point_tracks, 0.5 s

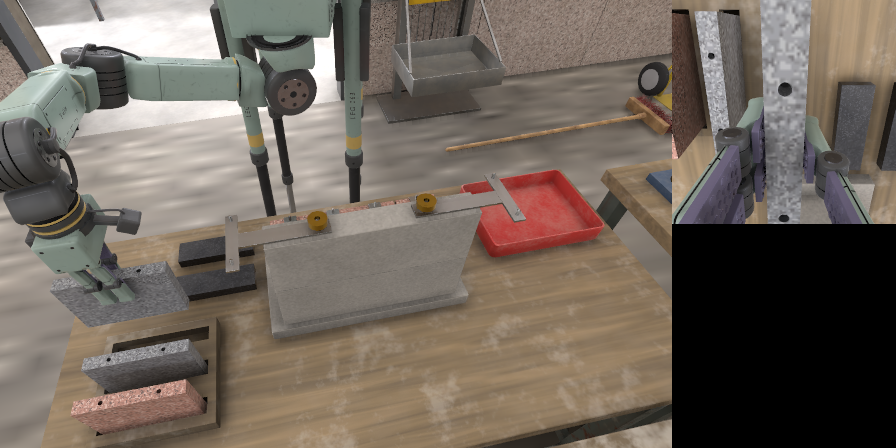R -328 91 603, 4 66 75, -19 -74 65, 20. Base. Camera 711, -4 -66 -75
0: (72.6, 232.5, 0.512)
1: (112.9, 295.2, 0.590)
2: (117.2, 273.0, 0.615)
base: (0.000, 0.000, 0.000)

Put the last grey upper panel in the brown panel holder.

0: (102.0, 270.7, 0.568)
1: (135.9, 318.3, 0.652)
2: (137.5, 307.4, 0.665)
